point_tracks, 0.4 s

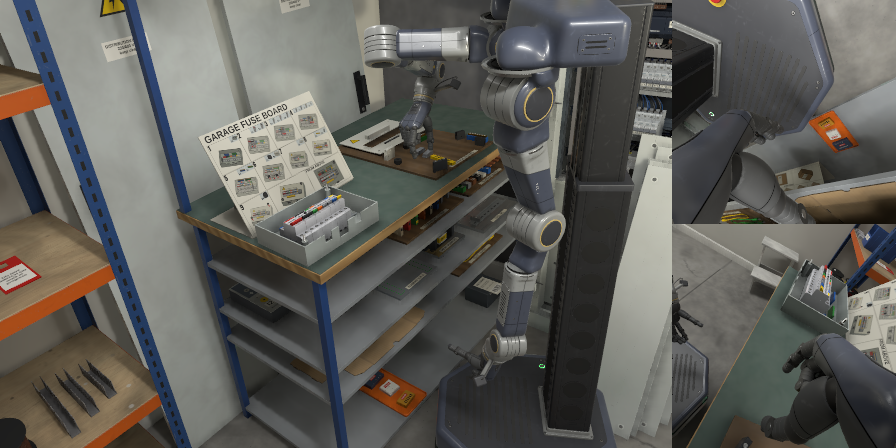R 254 -217 1636, 22 90 37, -71 41 -57, 38, tips 15 10 125, 15 83 125, 7 43 74, -10 40 66, -22 39 59. L 344 372 1503, -55 2 84, -58 -73 -36, 96, tips 15 12 123, 21 -106 124, 4 -106 125, -13 -107 122, -28 -104 102. Base. Camera 1616, -10 -86 -50
0: (414.6, 109.3, 1.591)
1: (427.4, 146.0, 1.652)
2: (415.2, 152.6, 1.620)
3: (0.015, 0.010, 0.125)
4: (0.015, 0.083, 0.125)
5: (0.007, 0.043, 0.074)
6: (-0.010, 0.040, 0.066)
7: (-0.022, 0.039, 0.059)
10: (497.5, 369.9, 1.402)
11: (451.5, 346.9, 1.482)
12: (472.9, 374.4, 1.524)
13: (0.015, 0.012, 0.123)
14: (0.021, -0.106, 0.124)
15: (0.004, -0.106, 0.125)
16: (-0.013, -0.107, 0.122)
17: (-0.028, -0.104, 0.102)
base: (0.000, 0.000, 0.000)

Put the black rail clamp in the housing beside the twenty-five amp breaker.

0: (428.3, 105.2, 1.628)
1: (441.9, 142.3, 1.678)
2: (426.5, 147.6, 1.657)
5: (0.007, 0.044, 0.074)
6: (-0.010, 0.041, 0.066)
7: (-0.021, 0.039, 0.059)
10: (497.7, 369.8, 1.402)
11: (451.7, 346.8, 1.482)
12: (473.1, 374.3, 1.524)
